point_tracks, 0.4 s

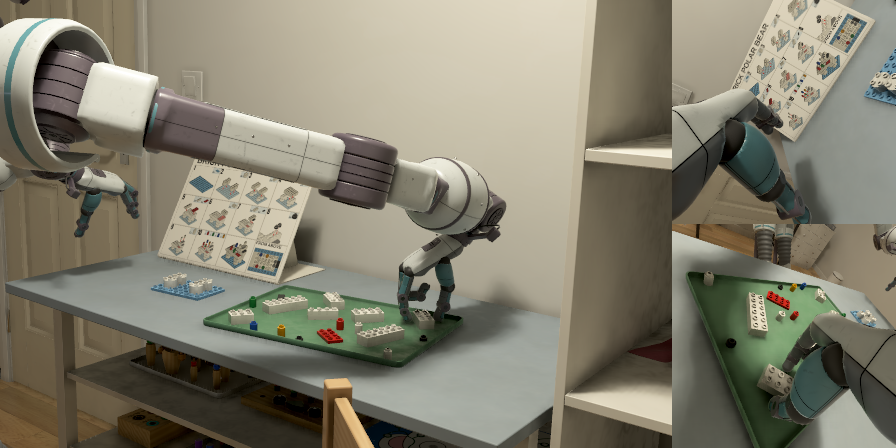R 181 186 1806, -2 98 20, -99 0 -15, 26, tips 21 26 153, 22 91 155, 8 54 93. L -551 -8 2091, -13 76 63, -76 34 -56, 119, tips 22 14 152, 30 -130 154, 6 -130 154. Camera 567, 3 -98 -20
0: (424.7, 256.3, 1.782)
1: (432.9, 312.2, 1.809)
2: (411.3, 312.6, 1.802)
3: (0.021, 0.026, 0.153)
4: (0.022, 0.091, 0.155)
5: (0.008, 0.054, 0.093)
10: (104.0, 180.2, 2.015)
11: (79.4, 229.7, 2.052)
12: (131.7, 210.2, 2.130)
13: (0.022, 0.014, 0.152)
14: (0.030, -0.130, 0.154)
15: (0.006, -0.130, 0.154)

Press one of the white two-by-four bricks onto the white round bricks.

0: (424.7, 256.3, 1.782)
1: (430.5, 312.2, 1.808)
2: (413.7, 312.5, 1.803)
3: (0.022, 0.033, 0.153)
4: (0.023, 0.082, 0.155)
5: (0.008, 0.055, 0.093)
